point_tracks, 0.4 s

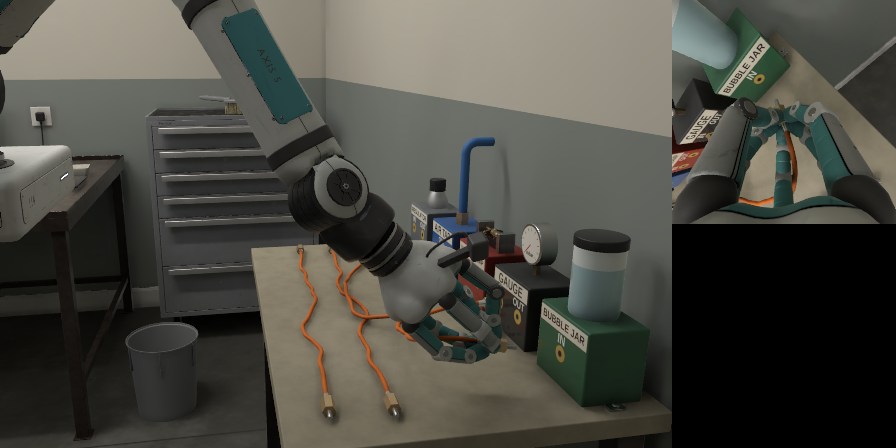R 171 136 718, 72 66 22, -70 68 22, 7, tips 0 -13 142, 11 -5 145, 7 8 144, -7 8 144, -11 -5 144. Base. Camera 384, 0 -97 -26
0: (411.5, 273.9, 0.691)
1: (491.6, 332.7, 0.715)
2: (474.0, 347.8, 0.721)
3: (0.000, -0.013, 0.142)
4: (0.011, -0.005, 0.145)
5: (0.007, 0.008, 0.144)
6: (-0.007, 0.008, 0.144)
7: (-0.011, -0.005, 0.144)
base: (0.000, 0.000, 0.000)

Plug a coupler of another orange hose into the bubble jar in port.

0: (425.9, 303.9, 0.692)
1: (510.5, 343.8, 0.726)
2: (494.5, 364.4, 0.729)
3: (0.000, 0.002, 0.132)
4: (-0.019, 0.006, 0.120)
5: (-0.011, -0.015, 0.121)
6: (0.012, -0.016, 0.120)
7: (0.018, 0.006, 0.120)
